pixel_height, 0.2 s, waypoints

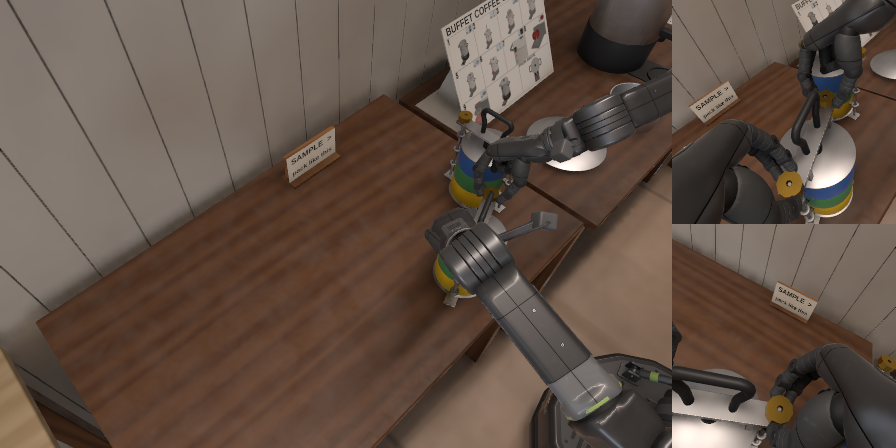R 278 698 579, -20 95 -23, -75 0 66, 21, tips 12 26 124, 25 61 125, 7 62 125, -11 43 56, -22 42 51. L 216 694 449, 33 94 11, 30 1 -95, 21, tips 14 -28 124, 24 -64 126, 6 -63 125, -10 -43 56, -22 -42 50. Base. Camera 883, -1 81 59, 100 1 0

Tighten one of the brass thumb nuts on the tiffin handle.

R490191185500514500485t508523493i498490496m499489495r500500500l501499500 L468250189500500500485t501487497i498510497m500503499r500500499l500500500 B500500500
